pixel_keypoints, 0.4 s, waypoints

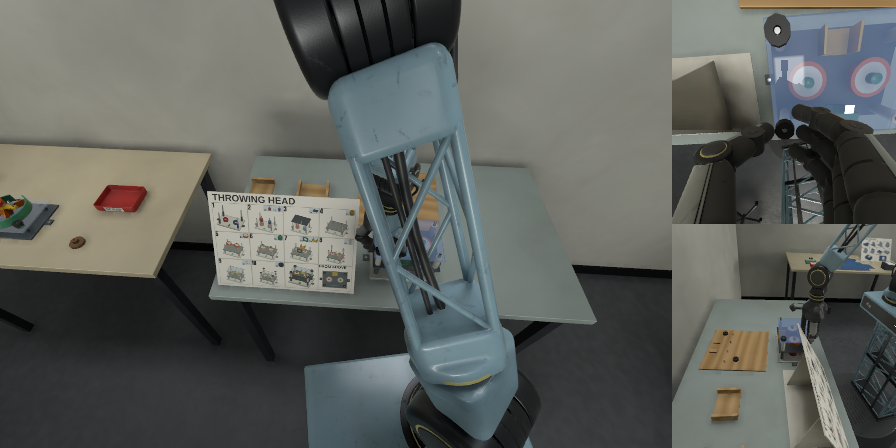R 126 67 892, -1 62 78, 98 15 -11, 28, tips 0 -25 175, 30 18 176, 0 27 179, -30 18 176. Base. Camera 1714, 0 -62 -79

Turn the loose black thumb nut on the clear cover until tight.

R549494499534532499554535500t500496500i500508501m500501499r500508501
